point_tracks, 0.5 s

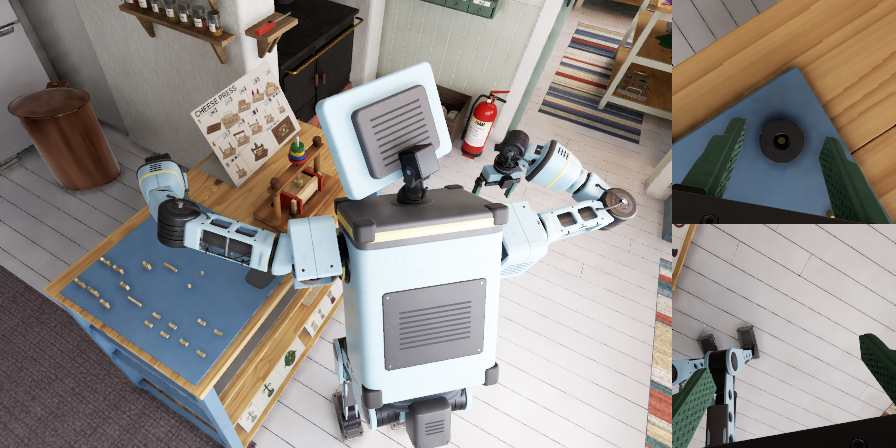R 504 -92 1362, -4 64 77, 98 -13 16, 110. L -544 -89 1423, -13 39 91, 96 -17 21, 57. Base. Camera 1892, 4 -65 -76
0: (502.6, 167.5, 1.270)
1: (471.4, 197.3, 1.352)
2: (508.0, 192.4, 1.373)
10: (166.6, 179.8, 1.314)
11: (186.8, 195.2, 1.431)
12: (163.1, 198.7, 1.415)
base: (0.000, 0.000, 0.000)

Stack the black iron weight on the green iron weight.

0: (502.6, 167.4, 1.270)
1: (471.3, 197.3, 1.352)
2: (508.0, 192.4, 1.373)
10: (168.3, 184.3, 1.329)
11: (188.1, 199.2, 1.446)
12: (164.6, 202.6, 1.430)
